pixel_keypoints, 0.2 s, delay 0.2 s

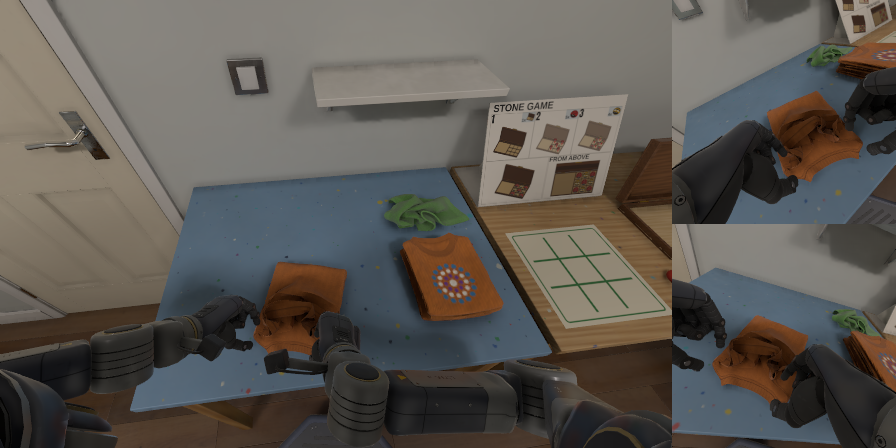R -39 237 564, -33 58 75, 15 -75 65, 18, tips 15 24 124, 15 71 126, 6 43 74, -10 40 66, -21 39 59. L -169 216 577, 35 65 68, -16 75 -64, 18, tips 15 -24 124, 15 -70 125, 7 -43 74, -10 -40 66, -22 -39 59. Base. Camera 1459, 0 -64 -76

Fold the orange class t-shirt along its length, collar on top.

R493618522474668515477644510t500500500i500500500m500500500r500500500l499500500 L375577529411633527416612520t500500500i500501500m500500500r500500500l500500499 B500500500
